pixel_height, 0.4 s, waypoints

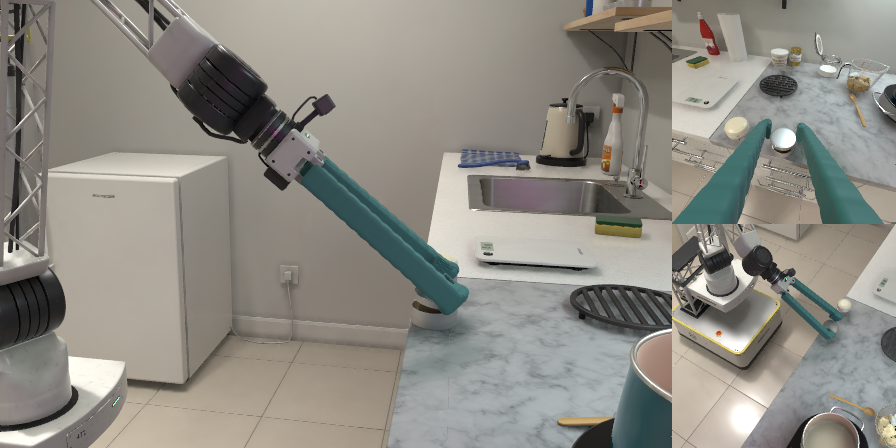R 158 312 905, 75 66 1, -3 5 -100, 67. Camera 374, 0 24 97, 100 -1 0

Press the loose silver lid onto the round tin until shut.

R440286055500500500490
